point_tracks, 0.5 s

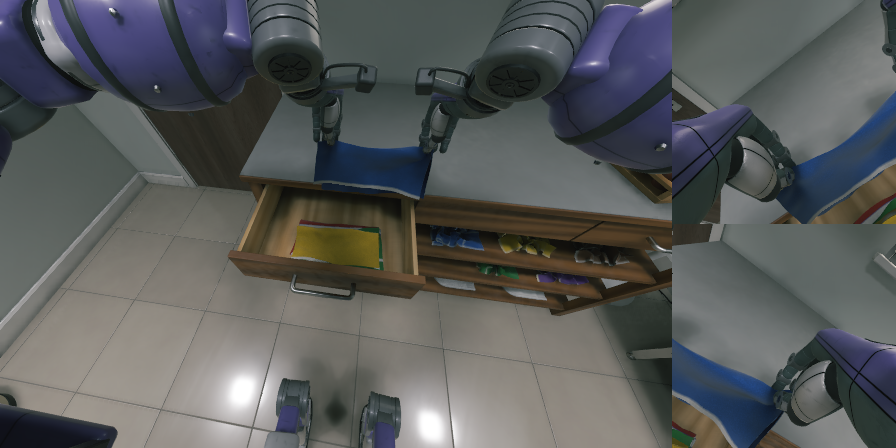R 173 -140 418, 1 55 84, 14 -83 54, 0, tips 18 49 120, 24 60 126, 4 56 124, -13 53 122. L -12 -160 431, 1 55 84, -19 82 -53, 0, tips 17 -48 121, 22 -59 126, 4 -55 124, -13 -52 122. Base. Head 8 56. Camera 1225, 0 -56 -83
0: (456.9, 77.8, 0.317)
1: (428.4, 151.3, 0.413)
2: (427.5, 144.4, 0.423)
3: (0.018, 0.049, 0.120)
4: (0.024, 0.060, 0.126)
5: (0.004, 0.056, 0.124)
6: (-0.013, 0.053, 0.122)
10: (326.5, 69.8, 0.330)
11: (327.8, 142.9, 0.425)
12: (329.9, 136.4, 0.436)
13: (0.017, -0.048, 0.121)
14: (0.022, -0.059, 0.126)
15: (0.004, -0.055, 0.124)
16: (-0.013, -0.052, 0.122)
base: (0.000, 0.000, 0.000)
head: (0.140, 0.978)

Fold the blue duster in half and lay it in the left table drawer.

0: (456.7, 77.7, 0.317)
1: (428.3, 151.3, 0.413)
2: (427.4, 144.3, 0.423)
3: (0.019, 0.067, 0.110)
4: (0.020, 0.041, 0.118)
5: (0.005, 0.050, 0.121)
10: (326.3, 69.7, 0.330)
11: (327.6, 142.9, 0.425)
12: (329.8, 136.4, 0.436)
13: (0.019, -0.068, 0.110)
14: (0.020, -0.039, 0.117)
15: (0.005, -0.049, 0.121)
16: (-0.013, -0.053, 0.122)
base: (-0.003, 0.044, 0.000)
head: (0.139, 0.976)
